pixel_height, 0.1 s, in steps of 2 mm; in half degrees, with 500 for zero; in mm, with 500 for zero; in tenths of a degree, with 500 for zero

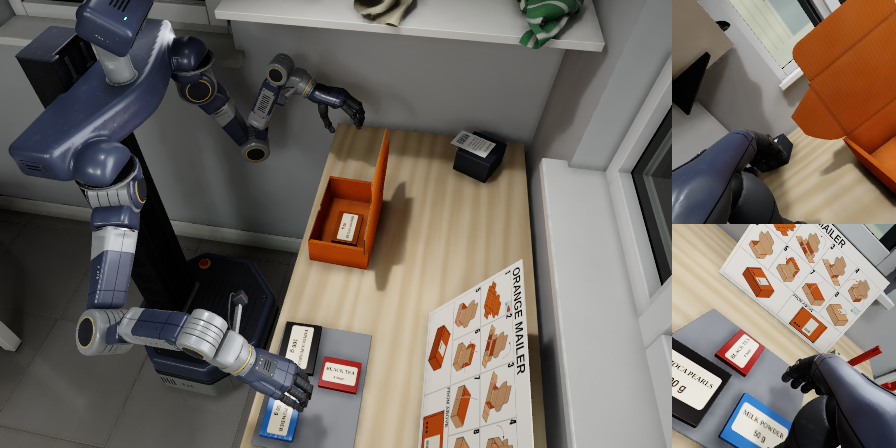R -122 965 394, 0 100 0, 98 0 -19, 83, tips 15 -2 125, 21 96 126, 4 96 125, -13 96 122, -28 97 106. L 14 895 1122, 40 91 -13, -86 42 28, 72, tips 15 -3 124, 21 -91 125, 4 -91 126, -13 -91 121, -27 -89 109. Base. Camera 1872, -1 76 65, 100 1 0

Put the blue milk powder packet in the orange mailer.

R277393453499499500501i500500500m500500500r500500500l500500500 L344126488500500500501t500500500i500500500m500500500r500500500l499497499 B500500500
